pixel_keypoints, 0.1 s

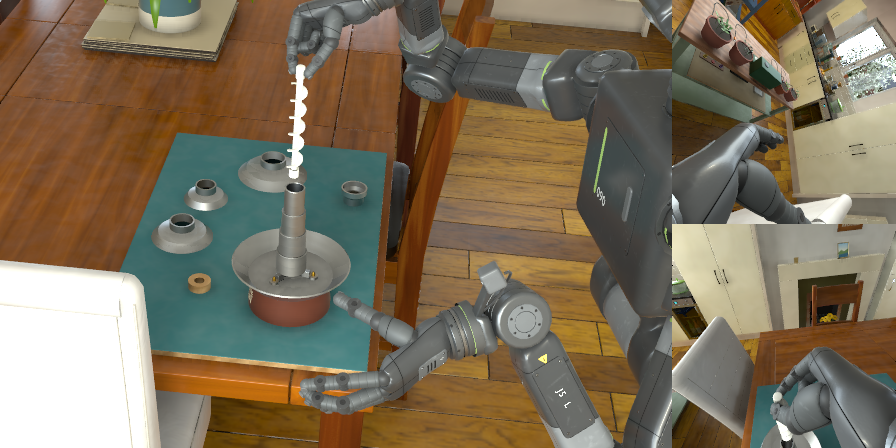R -52 -234 1674, -33 94 -9, -90 -29 32, 3, tips 15 33 124, 16 56 126, 6 46 63, -10 43 55, -22 41 51. L -10 137 1284, -95 -22 23, 31 -81 51, 96, tips 15 12 123, 21 -106 124, 4 -106 125, -13 -107 122, -28 -104 102. Base. Camera 1958, 6 -83 -55

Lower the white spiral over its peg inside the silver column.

R491161501470273501459269500t501510497i502491497m500499500r500499500l501500500 L591715500 B500500500
